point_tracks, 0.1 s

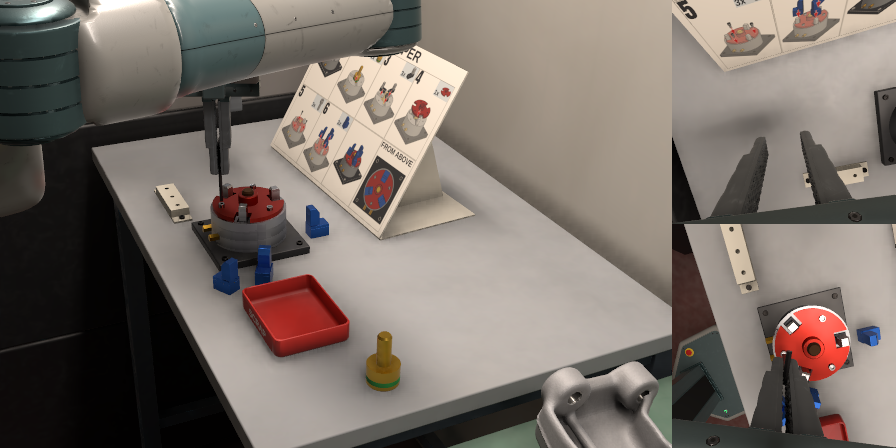R -178 -91 1396, -1 88 47, 100 -1 4, 4. L -188 -223 1631, -1 88 48, 36 45 -82, 39. Base. Camera 735, 1 -88 -48
0: (215.0, 89.2, 1.339)
1: (210.7, 163.8, 1.395)
2: (226.8, 163.7, 1.397)
10: (227.1, 32.7, 1.574)
11: (234.5, 104.1, 1.607)
12: (225.6, 93.0, 1.655)
base: (0.000, 0.000, 0.000)

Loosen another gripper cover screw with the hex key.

0: (215.8, 89.3, 1.339)
1: (214.1, 162.3, 1.401)
2: (224.6, 165.3, 1.392)
10: (227.1, 32.8, 1.574)
11: (234.5, 104.2, 1.607)
12: (225.6, 93.0, 1.655)
